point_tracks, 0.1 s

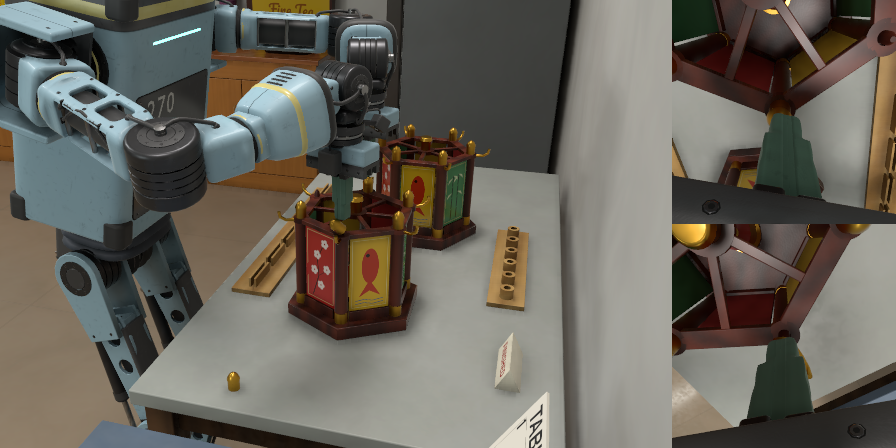R 11 -21 1137, 1 91 42, 82 23 -52, 0. L 57 -104 1310, 1 91 42, -82 -24 52, 0. Base. Camera 690, 0 -91 -42
0: (341.3, 140.0, 1.087)
1: (336.5, 208.7, 1.142)
2: (346.5, 211.4, 1.132)
10: (365.9, 106.0, 1.260)
11: (360.7, 167.0, 1.315)
12: (369.6, 169.0, 1.305)
base: (0.000, 0.000, 0.000)

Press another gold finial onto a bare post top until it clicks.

0: (341.4, 154.2, 1.096)
1: (335.9, 221.5, 1.151)
2: (345.8, 224.4, 1.141)
10: (367.4, 106.4, 1.259)
11: (362.0, 167.4, 1.314)
12: (371.0, 169.5, 1.304)
